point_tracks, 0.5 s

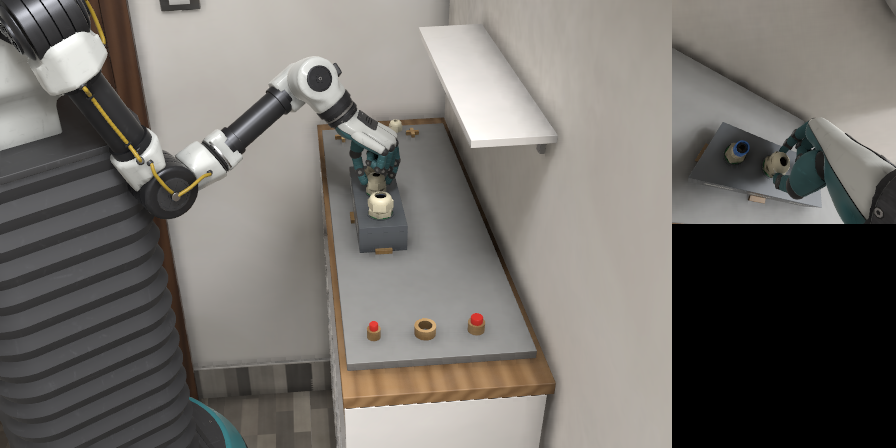R 74 -85 1420, 4 84 54, 99 5 -15, 17, tips 10 25 124, 17 68 126, 7 45 63, -10 43 56, -22 41 51. Base. Camera 796, -3 -84 -54
0: (374.7, 116.5, 1.354)
1: (365.6, 176.1, 1.422)
2: (385.6, 176.8, 1.417)
3: (0.010, 0.025, 0.124)
4: (0.017, 0.068, 0.126)
5: (0.007, 0.045, 0.063)
6: (-0.010, 0.043, 0.056)
7: (-0.022, 0.041, 0.051)
base: (0.000, 0.000, 0.000)

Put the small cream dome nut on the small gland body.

0: (374.3, 116.4, 1.354)
1: (362.3, 175.9, 1.423)
2: (388.1, 176.9, 1.416)
3: (0.014, 0.017, 0.124)
4: (0.016, 0.076, 0.126)
5: (0.007, 0.045, 0.070)
6: (-0.010, 0.041, 0.061)
7: (-0.022, 0.039, 0.056)
